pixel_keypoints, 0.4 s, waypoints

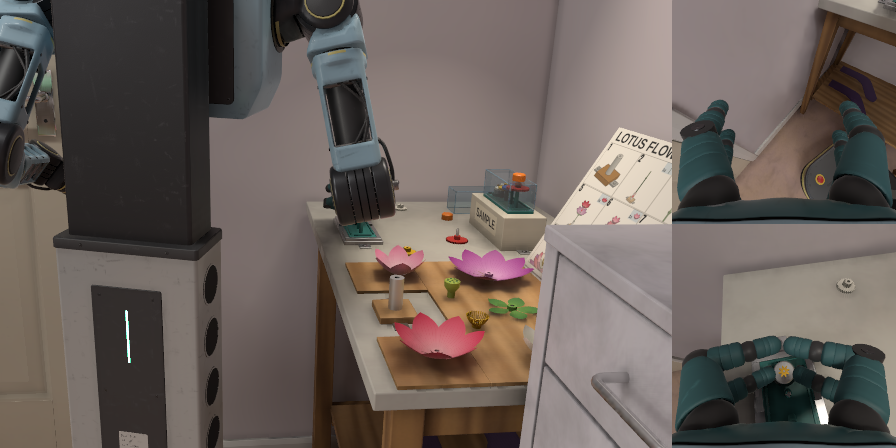R 40 -41 1528, 1 40 92, 100 5 -3, 1, tips 19 -10 105, 19 7 104, -19 16 108, -19 -16 108. L -444 -28 1465, 55 40 73, 72 23 -66, 112, tips 19 66 131, 19 -66 131, -19 -66 131, -19 66 131. Base. Camera 1218, 4 -96 -29

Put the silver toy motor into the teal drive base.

R518440502513477502519477502t500500499i500500500m500491494r500509494 L246442500 B500500501
